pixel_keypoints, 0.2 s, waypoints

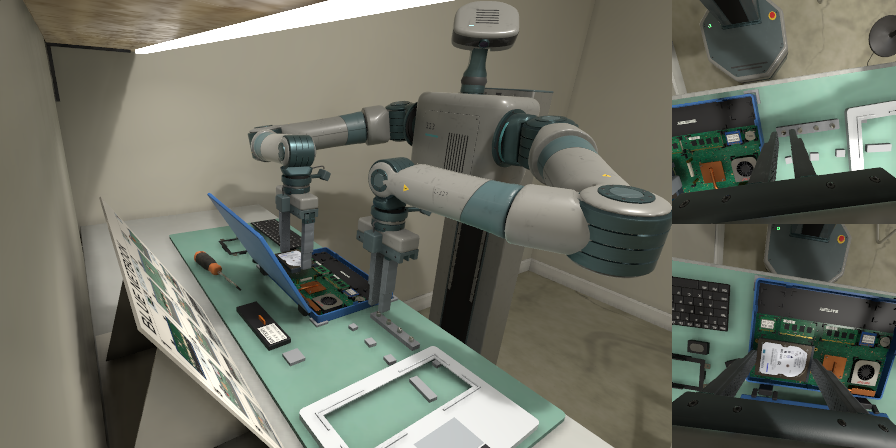R -102 78 956, -5 94 34, 56 31 -77, 99. L 89 159 785, -6 94 34, 55 31 -77, 20. Base. Camera 462, 6 -94 -34

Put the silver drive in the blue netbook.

R459478499449534495469559503 L548534502549621501536608502 B500500500
